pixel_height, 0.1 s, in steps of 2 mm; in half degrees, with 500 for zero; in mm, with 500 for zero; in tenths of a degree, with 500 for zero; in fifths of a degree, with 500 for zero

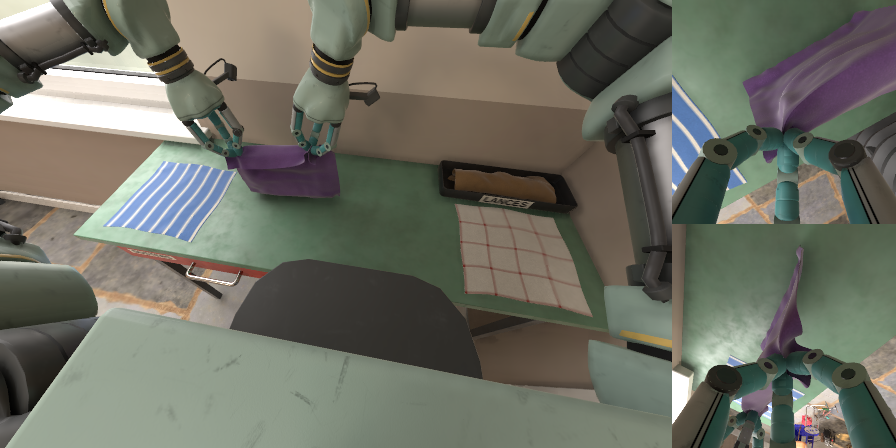R -50 292 392, -26 95 15, -23 8 -97, 0, tips 0 -6 147, 9 5 146, -6 2 147. L -225 317 408, 24 97 -4, 97 -24 -8, 0, tips 0 8 147, 9 -4 146, -5 1 145. Base. Head 10 56. Camera 1244, 0 83 56, 100 0 0

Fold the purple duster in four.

R305139491499500497543t500530478i465480467m536481463 L220146477500500500541t500468476i465519468m532515470 B500500500
